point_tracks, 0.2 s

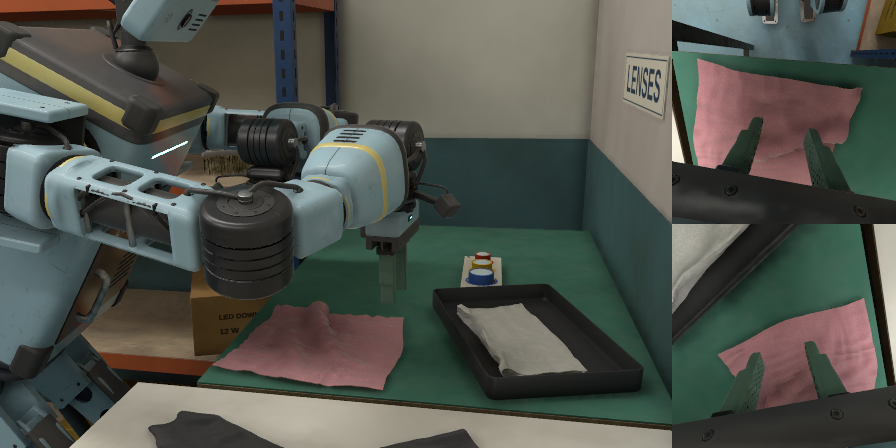R 84 93 1012, 3 96 26, -36 26 -90, 45. L -94 81 1075, 3 96 26, 36 -26 90, 45. Base. Camera 1245, -2 -97 -25
0: (392.1, 206.6, 0.981)
1: (399.0, 279.7, 1.041)
2: (386.4, 294.8, 0.983)
10: (270.0, 199.7, 1.044)
11: (283.2, 268.9, 1.105)
12: (264.5, 282.6, 1.046)
base: (0.000, 0.000, 0.000)

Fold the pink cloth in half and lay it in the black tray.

0: (387.3, 207.9, 0.987)
1: (392.3, 281.1, 1.047)
2: (382.2, 295.7, 0.987)
10: (260.0, 202.1, 1.043)
11: (271.6, 271.9, 1.103)
12: (254.8, 285.3, 1.042)
